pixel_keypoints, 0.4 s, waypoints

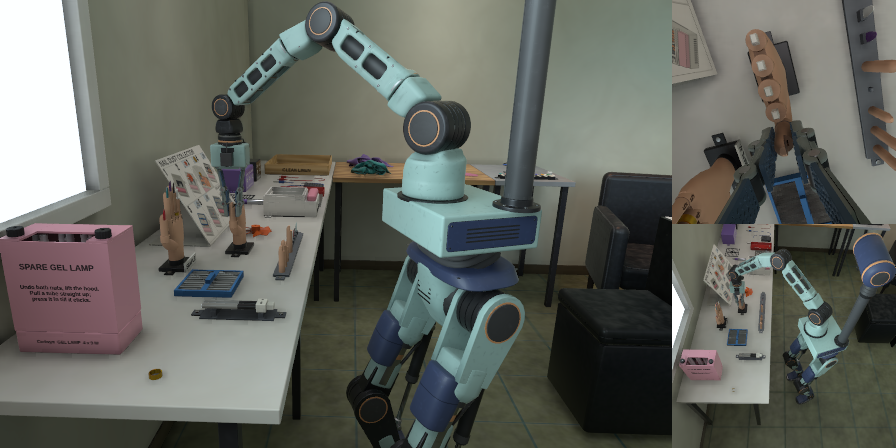R -292 -43 1356, -2 96 27, 100 2 -2, 18. Base. Camera 1255, 1 -96 -27

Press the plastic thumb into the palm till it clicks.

R395413500387476500406476500 B500500500
